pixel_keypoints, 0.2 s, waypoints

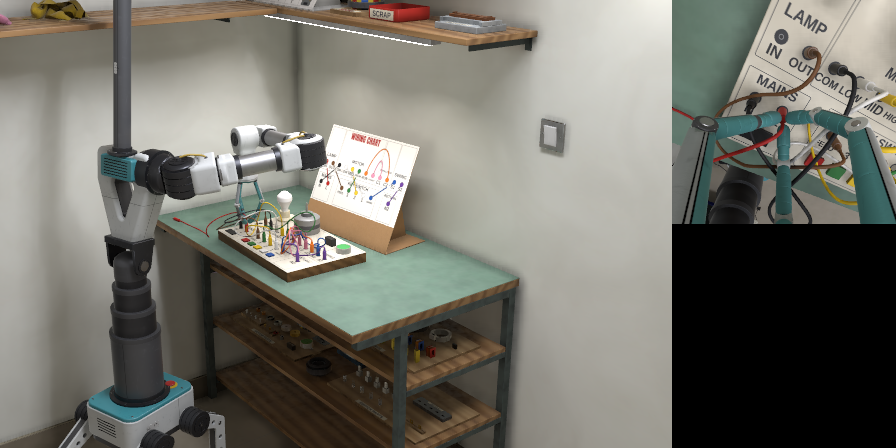R -305 -12 3096, 0 94 34, 54 29 -79, 6, tips 0 -10 199, 8 4 199, -8 4 199. Base. Camera 1935, 0 -94 -34

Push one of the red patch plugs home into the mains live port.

R409432497408480499413485495t500493500i507505501m492506501 B500500500
